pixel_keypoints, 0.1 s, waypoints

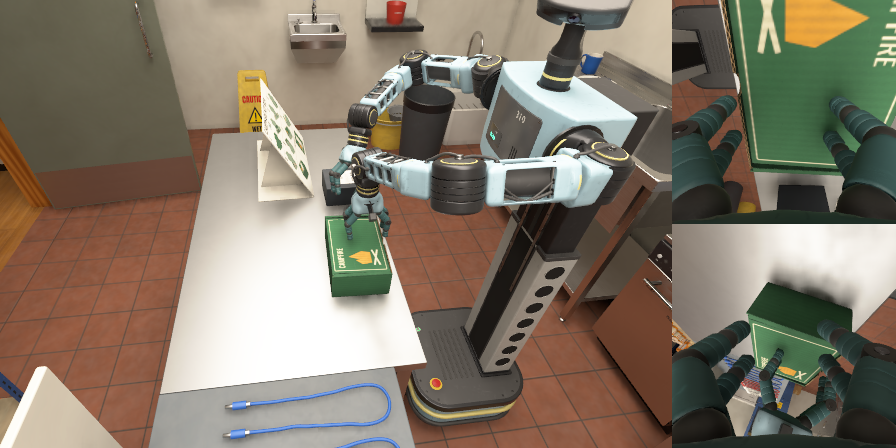R 35 -99 1158, -19 96 19, 91 11 40, 58, tips 19 -37 131, 19 37 131, -19 43 132, -19 -38 131. L 85 16 1091, 3 75 66, -100 8 -5, 81, tips 19 48 132, 19 -50 132, -19 -50 132, -19 48 131. Base. Camera 834, 2 -75 -66

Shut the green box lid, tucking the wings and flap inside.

R524377498502432517526438507t500500500i500500500m500496500r500500500 L534449464509499471549496477t500501500i500499499m500499500r500501500 B500500500
